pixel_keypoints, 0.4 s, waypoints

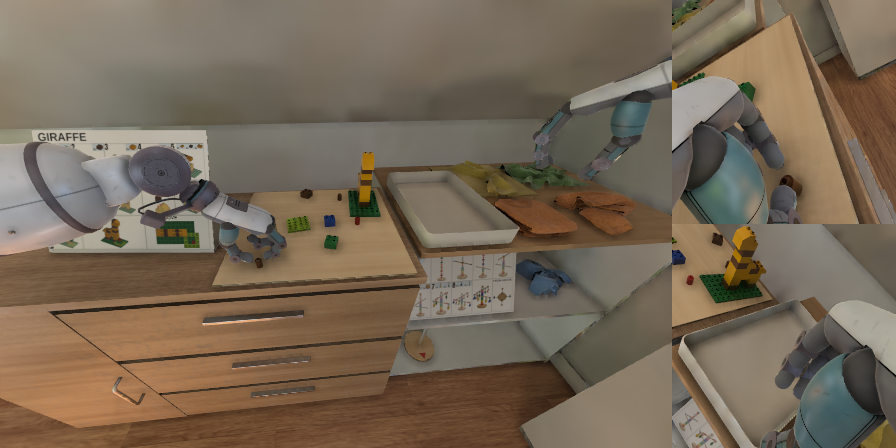R 443 -116 432, 0 81 59, -54 -50 68, 45, tips 21 25 153, 30 90 154, 6 90 154. L -180 81 524, 0 81 59, -97 14 -20, 9, tips 24 -37 134, 26 -79 135, 8 -54 93. Base. Camera 1254, 0 -80 -59

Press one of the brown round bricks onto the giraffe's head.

R772302499t500500500i500501500m500500500 L411487500418552501427548498t500496499i500506500m501500500 B500500500
